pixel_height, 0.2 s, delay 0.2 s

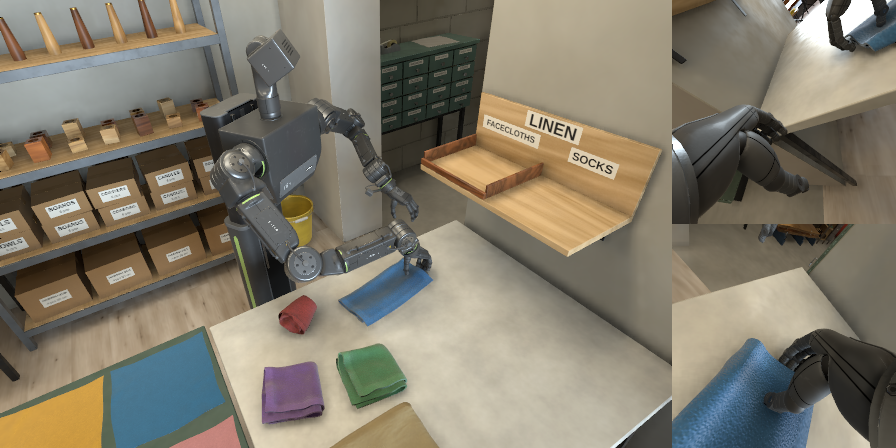R 180 892 964, -10 99 -8, 78 13 62, 41, tips 12 13 104, 17 66 105, 3 66 105, -10 66 102, -23 68 92. L 184 866 1220, 12 99 -6, -85 13 51, 60, tips 13 -3 105, 18 -76 106, 3 -75 105, -11 -76 102, -23 -77 91. Base. Camera 907, -4 58 81, 100 8 0

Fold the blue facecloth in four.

R412269013500500499493t501507500i500497500m500498500r500494500l500494500 Lt500500500i500500500m500499500r500500500l500500500
